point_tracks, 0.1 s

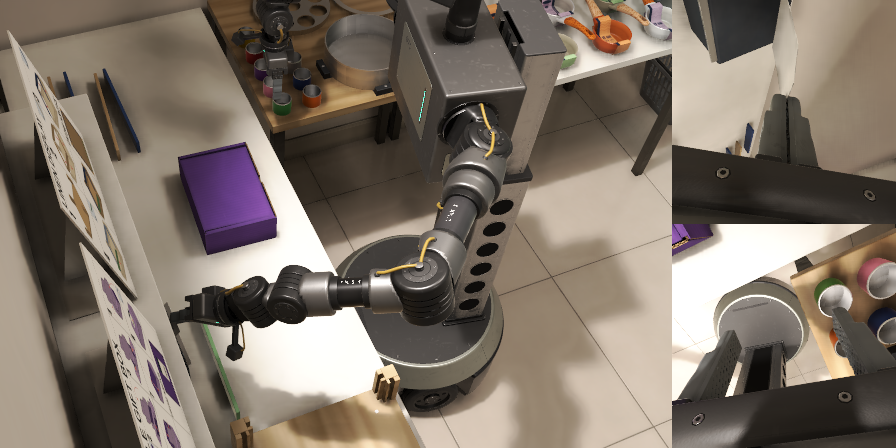R -153 -348 2140, -6 61 79, -21 -78 59, 80. L -310 183 1708, -81 19 55, -58 -22 -78, 0. Base. Camera 1675, 6 -61 -79
0: (273.2, 43.4, 2.045)
1: (276.4, 95.3, 2.111)
2: (269.4, 67.3, 2.169)
10: (222.4, 307.9, 1.642)
11: (173.3, 315.8, 1.700)
12: (180.7, 317.2, 1.716)
base: (0.000, 0.000, 0.000)

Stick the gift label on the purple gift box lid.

0: (273.2, 43.5, 2.045)
1: (276.4, 95.4, 2.111)
2: (269.5, 67.4, 2.169)
10: (222.5, 307.2, 1.640)
11: (173.4, 315.3, 1.698)
12: (180.8, 316.6, 1.714)
base: (0.000, 0.000, -0.001)
